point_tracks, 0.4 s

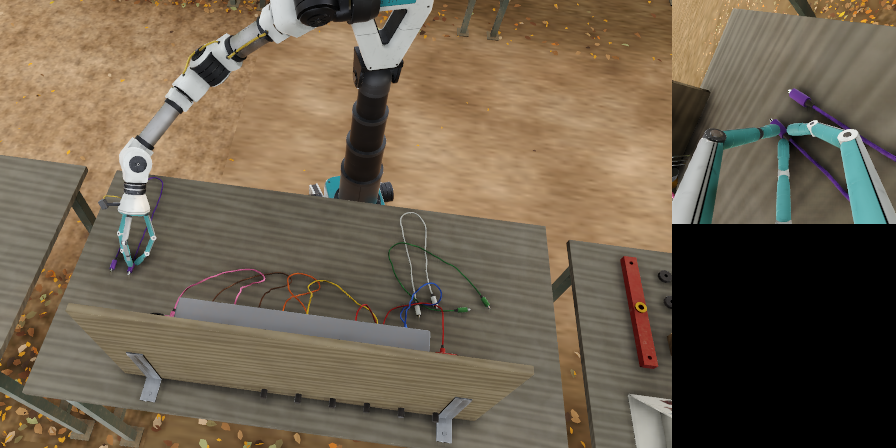R -593 109 1559, -12 97 22, 4 -22 97, 11, tips 0 -13 199, 11 5 199, -11 5 199. Base. Camera 1426, 5 -53 -85
0: (132.8, 220.5, 1.532)
1: (129.1, 262.0, 1.543)
2: (133.5, 258.9, 1.574)
3: (0.000, -0.013, 0.199)
4: (0.011, 0.005, 0.199)
5: (-0.011, 0.005, 0.199)
base: (0.000, 0.000, 0.000)

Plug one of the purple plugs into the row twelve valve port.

0: (132.9, 220.7, 1.534)
1: (128.5, 262.7, 1.540)
2: (134.4, 258.5, 1.581)
3: (0.000, -0.026, 0.199)
4: (-0.012, -0.007, 0.188)
5: (0.012, -0.007, 0.188)
